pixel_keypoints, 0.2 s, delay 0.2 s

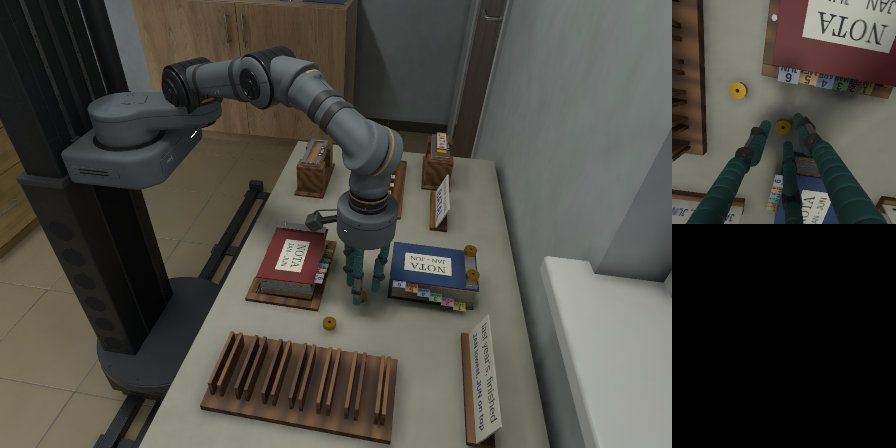R 48 121 851, -2 78 62, -68 -47 57, 41. Base. Camera 655, 2 -78 -62

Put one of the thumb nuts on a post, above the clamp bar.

R527532511535615510513589510 B500500500
